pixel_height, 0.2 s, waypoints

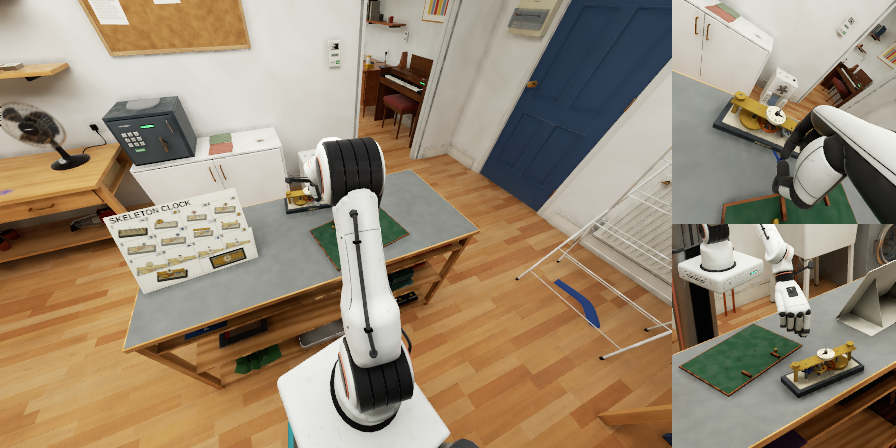R -82 671 794, 0 100 0, -1 0 100, 0, tips 24 52 155, 26 77 157, 10 63 89, -14 61 80, -31 59 72. Camera 783, 0 72 70, 100 0 0

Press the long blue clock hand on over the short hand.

R315197118501521499501t502509496i501492496m500500501r500501501l501500501
